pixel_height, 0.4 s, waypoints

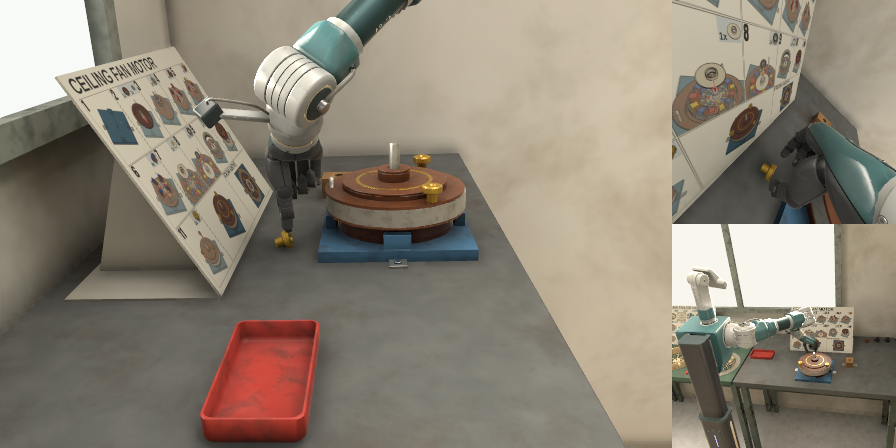R -81 283 823, -1 100 5, -15 -5 99, 21, tips 15 22 124, 16 72 125, 6 43 74, -10 40 66, -21 39 59. Base. Camera 332, -1 34 94, 100 4 0

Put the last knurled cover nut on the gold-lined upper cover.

R287234018499499501501t500500500i500500500m500500500r500500500l501500499 B500500500
